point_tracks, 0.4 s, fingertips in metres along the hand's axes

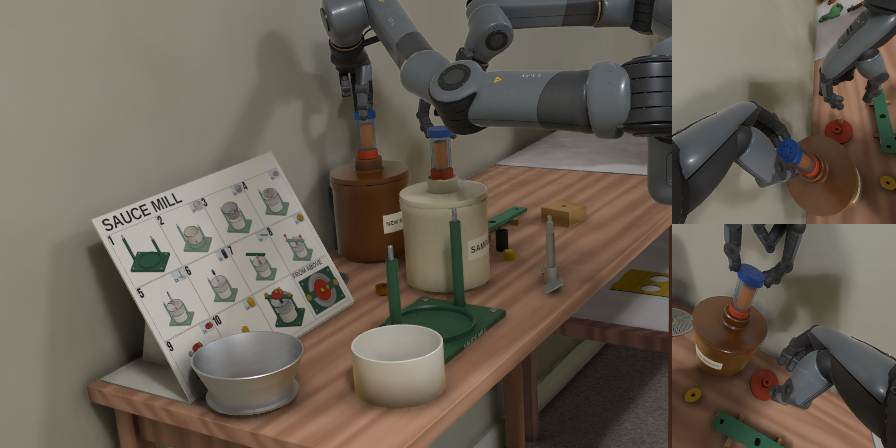R 208 -185 2031, 4 97 24, -79 -12 61, 32, tips 17 22 124, 26 71 125, 6 71 124, -13 41 66. L 53 -220 1973, 11 95 29, -4 30 -95, 34, tips 16 -20 123, 26 -71 125, 6 -70 124, -14 -42 56. Camera 660, -9 -95 -29
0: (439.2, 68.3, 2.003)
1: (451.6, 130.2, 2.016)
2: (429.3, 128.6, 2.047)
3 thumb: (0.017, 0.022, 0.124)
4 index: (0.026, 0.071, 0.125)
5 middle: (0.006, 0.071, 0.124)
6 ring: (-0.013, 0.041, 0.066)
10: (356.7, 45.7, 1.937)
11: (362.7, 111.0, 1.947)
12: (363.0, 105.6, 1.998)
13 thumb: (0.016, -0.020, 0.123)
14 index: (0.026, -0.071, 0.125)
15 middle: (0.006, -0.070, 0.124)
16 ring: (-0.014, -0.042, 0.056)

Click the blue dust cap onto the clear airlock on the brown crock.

0: (439.0, 68.4, 2.003)
1: (451.4, 130.3, 2.016)
2: (429.0, 128.7, 2.047)
10: (357.2, 53.9, 1.942)
11: (363.3, 118.3, 1.959)
12: (363.5, 114.3, 1.996)
13 thumb: (0.020, -0.052, 0.113)
14 index: (0.025, -0.054, 0.120)
15 middle: (0.006, -0.056, 0.119)
16 ring: (-0.013, -0.043, 0.056)
